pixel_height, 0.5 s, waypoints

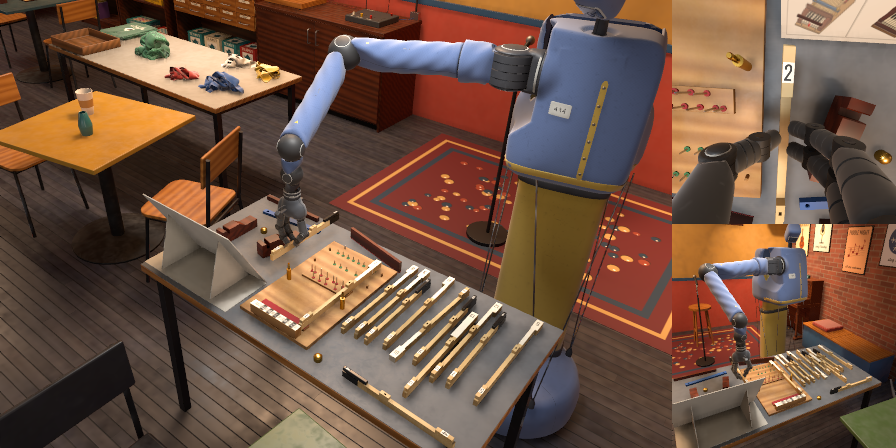R -125 1196 1716, 0 100 -1, -78 1 63, 6, tips 0 -15 176, 15 13 178, -15 14 178. Base. Camera 1293, 1 55 84, 100 -2 0

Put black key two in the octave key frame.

R293233129501500500494t500524488i500483492m500481492 B500500500
